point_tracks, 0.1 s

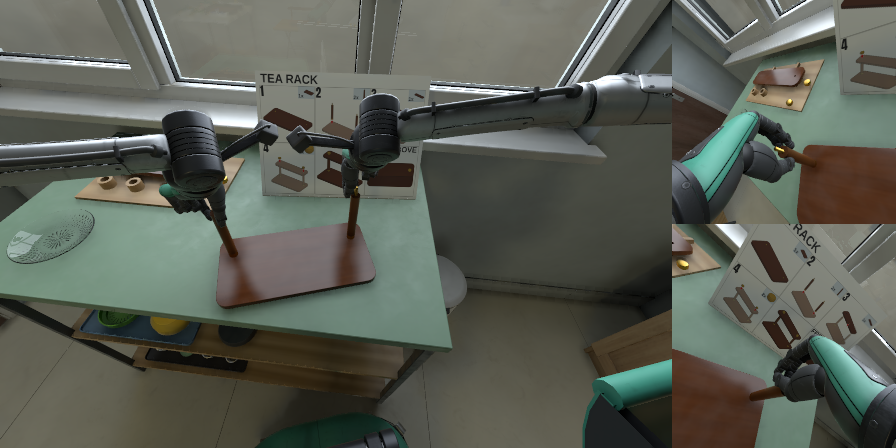R 30 -65 535, -3 66 75, -2 -76 66, 0, tips 21 44 122, 23 54 125, 6 50 121, -10 42 57, -22 41 51. L -219 -15 481, -2 66 75, 71 54 -45, 11, tips 14 -33 124, 25 -58 126, 7 -60 125, -10 -43 56, -22 -42 51. Base. Head -11 41. Camera 493, 3 -66 -75
0: (354.8, 137.9, 0.444)
1: (349.9, 194.3, 0.528)
2: (349.3, 187.6, 0.541)
3: (0.021, 0.044, 0.122)
4: (0.023, 0.054, 0.125)
5: (0.006, 0.050, 0.121)
6: (-0.010, 0.042, 0.057)
7: (-0.022, 0.041, 0.051)
10: (189.9, 160.3, 0.391)
11: (220.1, 219.6, 0.474)
12: (211.6, 210.7, 0.488)
13: (0.014, -0.033, 0.124)
14: (0.025, -0.058, 0.126)
15: (0.007, -0.060, 0.125)
16: (-0.010, -0.043, 0.056)
17: (-0.022, -0.042, 0.051)
base: (0.000, 0.000, 0.000)
head: (-0.200, 0.720)

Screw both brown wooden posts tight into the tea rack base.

0: (356.0, 123.1, 0.424)
1: (351.6, 188.9, 0.499)
2: (350.2, 173.9, 0.529)
3: (0.015, 0.025, 0.124)
4: (0.024, 0.068, 0.126)
5: (0.006, 0.069, 0.125)
6: (-0.010, 0.041, 0.063)
7: (-0.021, 0.039, 0.056)
10: (181.0, 143.7, 0.369)
11: (214.6, 209.0, 0.452)
12: (205.3, 199.6, 0.467)
13: (0.015, -0.033, 0.124)
14: (0.025, -0.059, 0.126)
15: (0.007, -0.061, 0.125)
16: (-0.010, -0.043, 0.055)
